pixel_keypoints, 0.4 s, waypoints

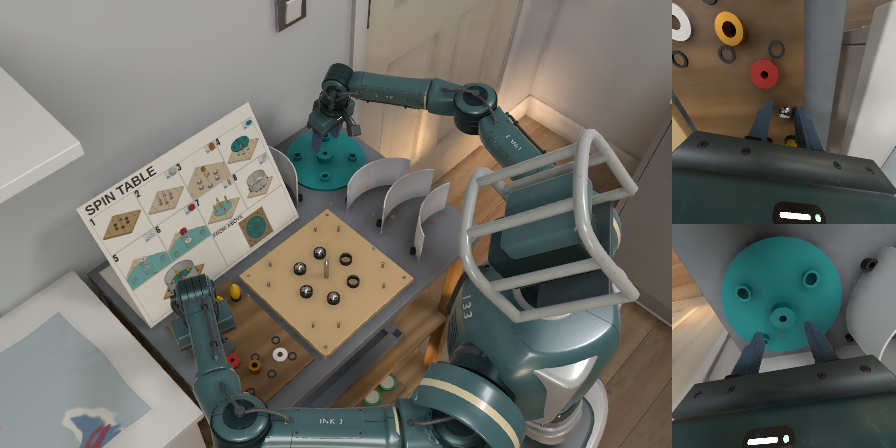R -25 -203 1668, -15 50 85, -68 58 -46, 56. L -253 249 1382, -2 61 79, -89 35 -29, 31. Base. Camera 1282, 2 -60 -80

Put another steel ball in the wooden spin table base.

L366639500369686503379680497 B500500500
